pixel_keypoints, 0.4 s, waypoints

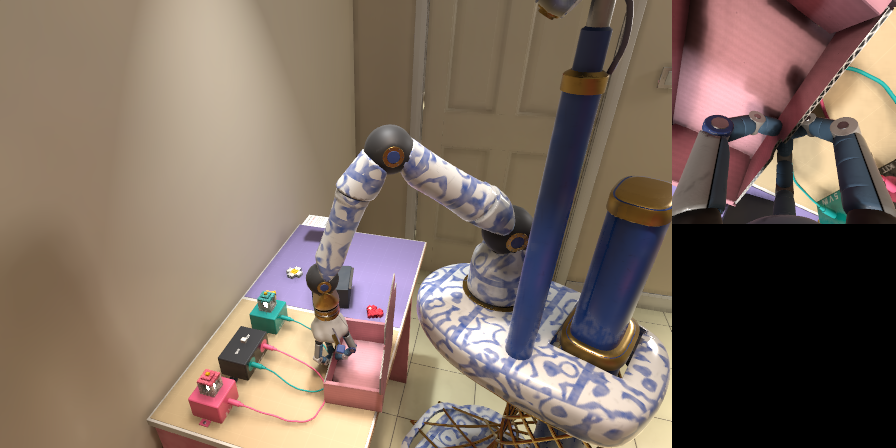R -6 340 1106, 10 86 49, -97 -2 23, 1, tips 0 -11 132, 5 5 132, -7 5 131. Base. Camera 892, -4 -86 -51

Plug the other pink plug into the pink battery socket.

R490633488498688490493686489t500507495i493495494m507495494 B500500500
